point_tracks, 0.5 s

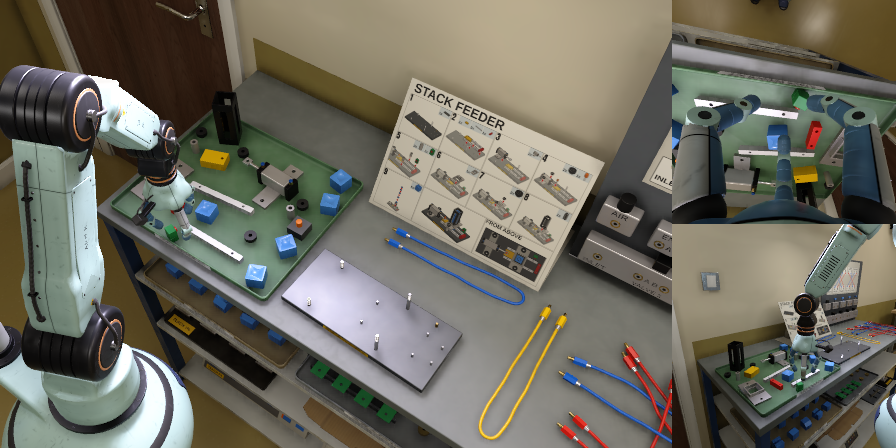R -335 -4 1419, 1 60 80, -57 -66 49, 60, tips 0 -39 147, 33 19 147, -33 19 146. Base. Camera 2104, -1 -60 -80
0: (164.4, 184.5, 1.323)
1: (185.0, 233.8, 1.399)
2: (167.8, 208.9, 1.439)
3: (0.000, -0.039, 0.147)
4: (0.033, 0.019, 0.147)
5: (-0.033, 0.019, 0.146)
base: (0.000, 0.000, 0.000)

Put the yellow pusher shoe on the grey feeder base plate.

0: (187.5, 138.0, 1.399)
1: (210.7, 182.8, 1.483)
2: (184.0, 168.8, 1.508)
3: (0.000, -0.036, 0.147)
4: (0.031, 0.018, 0.146)
5: (-0.031, 0.018, 0.147)
